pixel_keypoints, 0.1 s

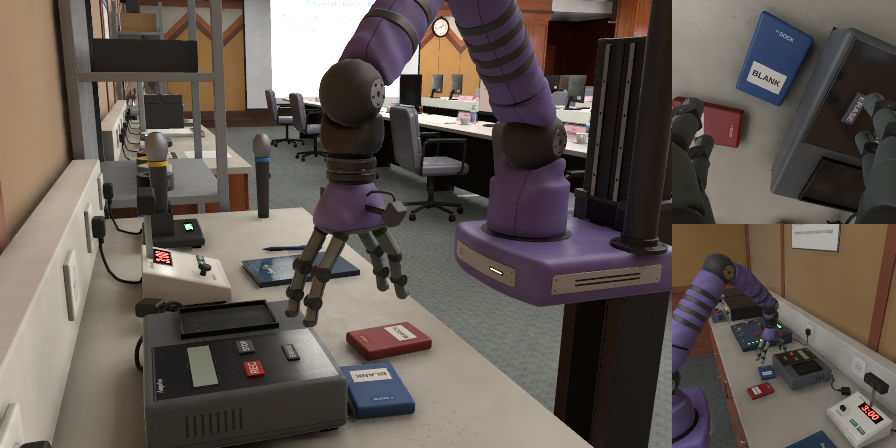R 17 92 764, -1 97 24, -78 14 -61, 126, tips 18 -74 147, 18 73 147, -18 73 147, -18 -74 147. Camera 399, 0 -97 -24

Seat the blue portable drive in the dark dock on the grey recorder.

R524473494547588515492642470t500499500i500501500m500501500r500499500
